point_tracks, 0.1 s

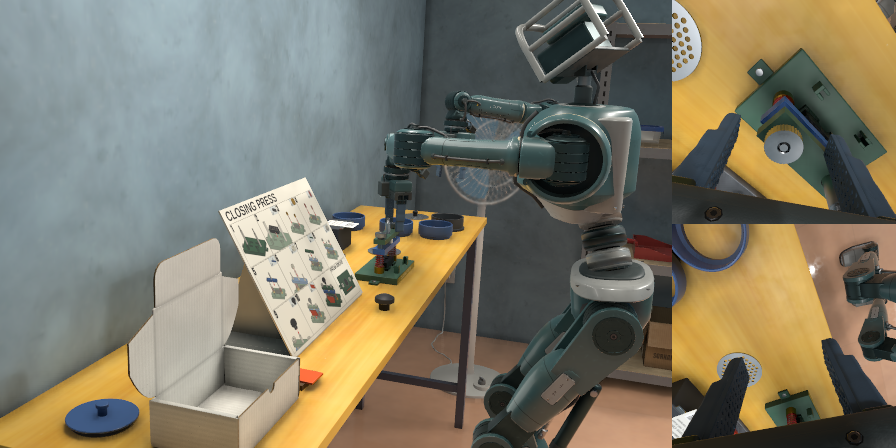R 332 -145 2131, -9 99 10, 88 13 -47, 60. L 152 0 1924, -3 98 21, 27 22 -94, 68. Base. Camera 544, 3 -97 -22
0: (453.9, 131.5, 2.119)
1: (436.5, 171.7, 2.150)
2: (462.5, 174.3, 2.113)
10: (395.5, 177.7, 1.899)
11: (399.1, 226.7, 1.883)
12: (387.6, 219.4, 1.966)
base: (0.000, 0.000, 0.000)

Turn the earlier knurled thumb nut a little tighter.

10: (395.7, 177.4, 1.897)
11: (399.3, 226.4, 1.882)
12: (387.7, 219.1, 1.965)
